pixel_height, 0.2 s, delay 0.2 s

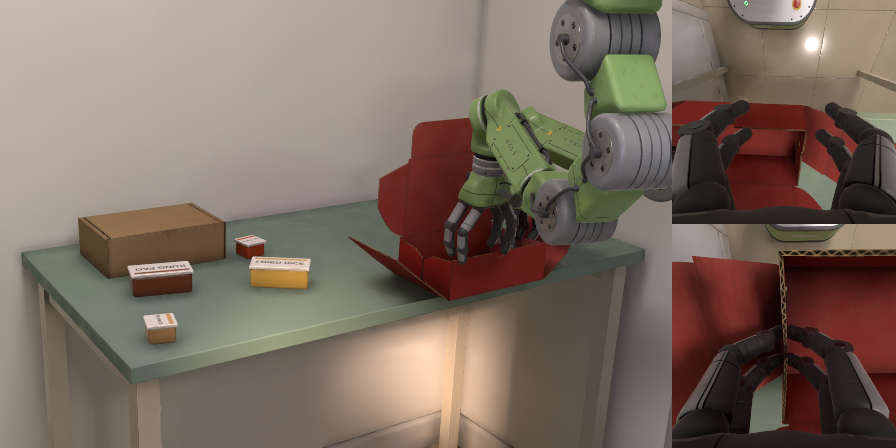R 393 592 1786, -1 100 1, -83 0 -56, 0, tips 19 -5 145, 18 9 145, -18 8 145, -18 -6 145. L 281 525 1577, -2 100 9, -84 3 -55, 84, tips 18 54 147, 18 -47 147, -18 -47 147, -18 48 147. Base. Camera 634, 1 30 96, 100 -3 0

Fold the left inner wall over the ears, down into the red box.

R511260015499500499500t500510495i500488499m500490495r500505496 L426239130502500489478t500486500i500509500m500509500r500490500 B500500500
